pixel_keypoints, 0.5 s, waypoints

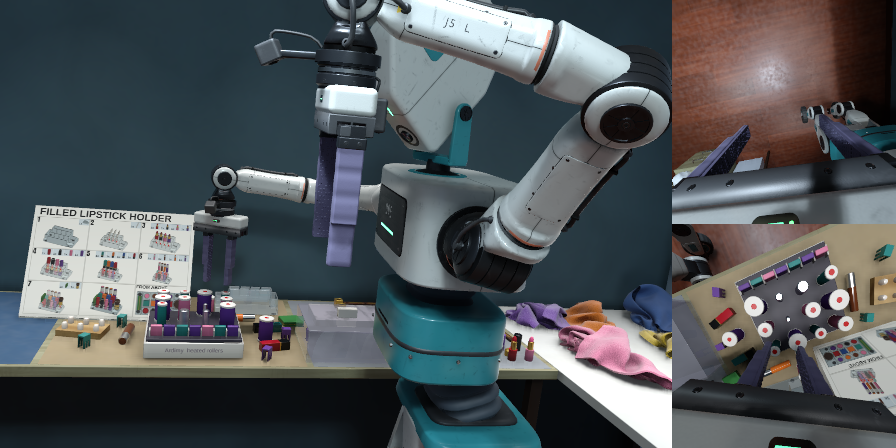R -301 138 1650, -9 98 17, -95 -14 29, 46. L -6 17 722, -10 98 18, -14 -19 97, 128. Base. Camera 1390, 9 -98 -18

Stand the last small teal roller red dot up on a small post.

R374528542381598543363592541 L504360500 B500500500
